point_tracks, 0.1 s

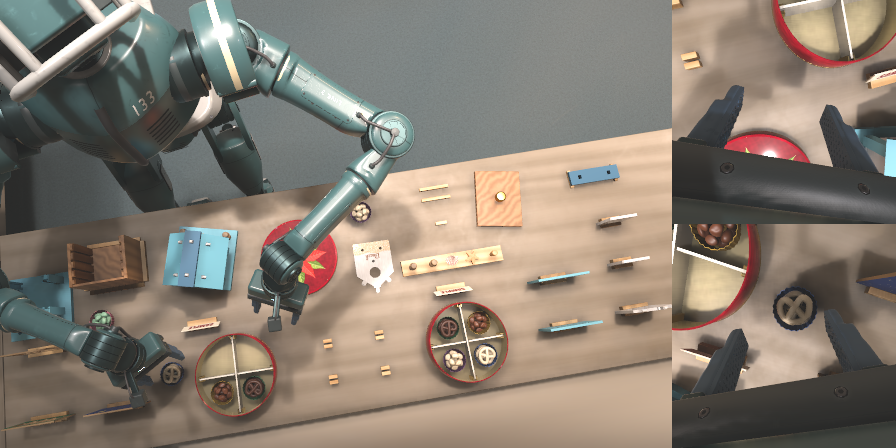R -369 307 1061, 19 41 89, -77 62 -12, 72. L -126 187 1050, -14 57 81, -96 -29 4, 72. Base. Camera 1182, 0 -20 -98
0: (130.8, 357.4, 0.954)
1: (179.7, 352.6, 1.066)
2: (144.7, 381.0, 1.055)
10: (278.1, 285.0, 0.952)
11: (254.6, 305.2, 1.051)
12: (296.0, 318.2, 1.048)
base: (0.000, 0.000, 0.000)

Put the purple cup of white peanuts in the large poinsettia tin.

0: (130.9, 357.4, 0.954)
1: (179.8, 352.6, 1.066)
2: (144.7, 381.0, 1.055)
10: (291.8, 263.9, 0.962)
11: (268.9, 286.0, 1.063)
12: (310.7, 295.8, 1.061)
